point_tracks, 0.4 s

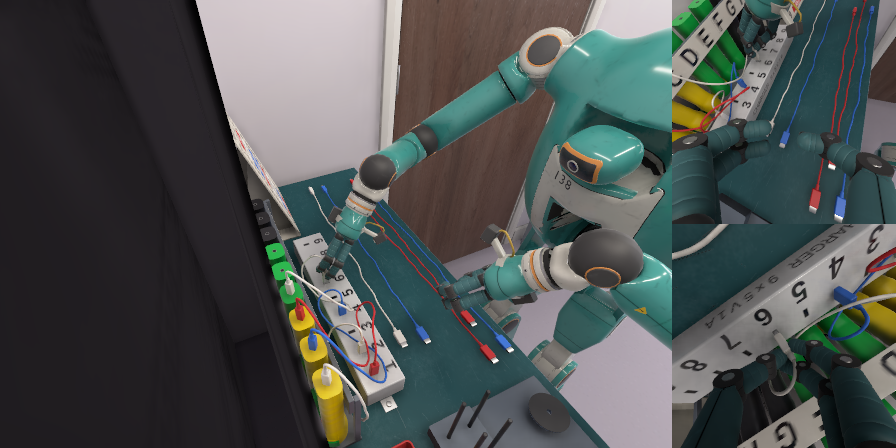R -23 97 739, -46 86 23, 2 27 -96, 0, tips 0 -5 144, 12 12 146, -12 1 145. L 203 113 601, -53 31 79, 75 -28 61, 25, tips 0 21 129, 12 -20 131, -12 -21 131. Base. Camera 633, -4 -76 -65
0: (350.2, 220.2, 0.711)
1: (324.4, 266.0, 0.749)
2: (324.3, 269.6, 0.729)
3: (0.000, -0.005, 0.144)
4: (0.012, 0.012, 0.146)
5: (-0.012, 0.001, 0.145)
10: (514.5, 274.6, 0.506)
11: (456.8, 282.5, 0.615)
12: (443.1, 292.4, 0.588)
13: (0.000, 0.021, 0.129)
14: (0.012, -0.020, 0.131)
15: (-0.012, -0.021, 0.131)
base: (0.000, 0.000, 0.000)

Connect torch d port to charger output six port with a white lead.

0: (350.1, 222.3, 0.716)
1: (324.6, 267.6, 0.754)
2: (324.5, 271.4, 0.735)
3: (0.000, 0.020, 0.129)
4: (0.012, -0.010, 0.136)
5: (-0.012, -0.017, 0.135)
10: (514.2, 274.8, 0.506)
11: (456.6, 282.6, 0.614)
12: (443.0, 292.4, 0.588)
15: (-0.012, -0.020, 0.131)
